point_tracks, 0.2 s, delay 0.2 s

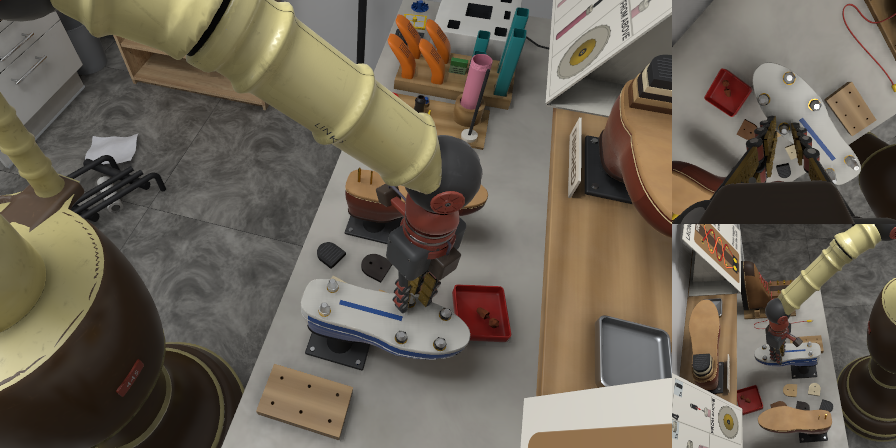R 116 110 742, 1 59 81, -80 49 -34, 24. Camera 854, -1 -59 -81
0: (421.2, 252.6, 0.644)
1: (421.3, 287.0, 0.749)
2: (399.7, 302.5, 0.734)

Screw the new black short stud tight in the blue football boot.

0: (421.7, 252.4, 0.644)
1: (409.9, 281.7, 0.755)
2: (411.9, 307.6, 0.729)
